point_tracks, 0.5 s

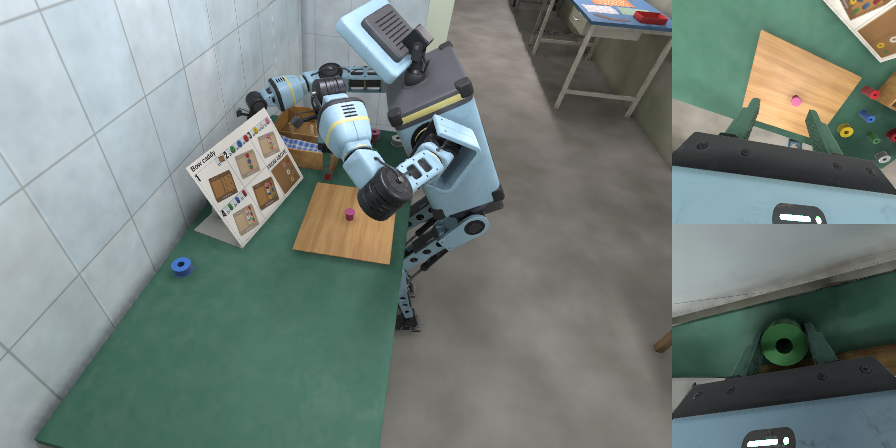R -341 -319 1636, -16 71 69, 23 -65 73, 55. L -25 -177 1109, -4 73 68, 3 -68 73, 65. Base. Camera 912, 3 -73 -68
0: (254.8, 122.4, 1.554)
1: (250.8, 152.2, 1.609)
2: (257.6, 143.2, 1.663)
10: (327.1, 123.2, 1.028)
11: (326.9, 153.2, 1.140)
12: (325.4, 169.7, 1.078)
base: (0.000, 0.000, 0.000)

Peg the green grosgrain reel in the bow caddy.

0: (253.4, 111.8, 1.522)
1: (249.6, 142.3, 1.578)
2: (256.1, 134.0, 1.630)
10: (327.2, 123.1, 1.028)
11: (327.0, 153.1, 1.140)
12: (325.5, 169.7, 1.078)
